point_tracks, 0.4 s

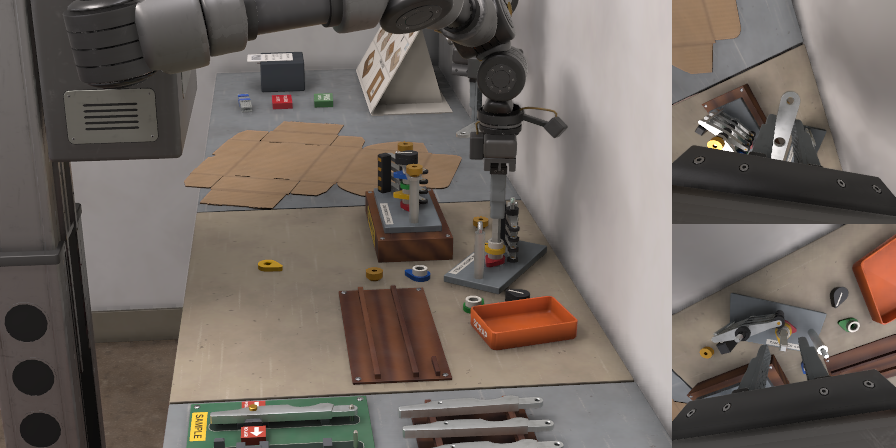R 249 -30 1732, 1 93 36, -12 36 -92, 40. L 256 -182 1915, 2 93 37, 85 18 -50, 23. Base. Camera 730, -2 -93 -37
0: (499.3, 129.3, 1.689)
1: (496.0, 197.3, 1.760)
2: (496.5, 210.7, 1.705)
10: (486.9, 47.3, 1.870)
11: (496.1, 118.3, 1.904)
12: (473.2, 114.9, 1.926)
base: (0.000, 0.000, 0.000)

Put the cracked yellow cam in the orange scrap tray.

0: (497.9, 163.0, 1.709)
1: (494.8, 228.8, 1.780)
2: (495.3, 243.1, 1.725)
10: (487.0, 47.1, 1.870)
11: (493.6, 117.7, 1.906)
12: (475.9, 115.1, 1.923)
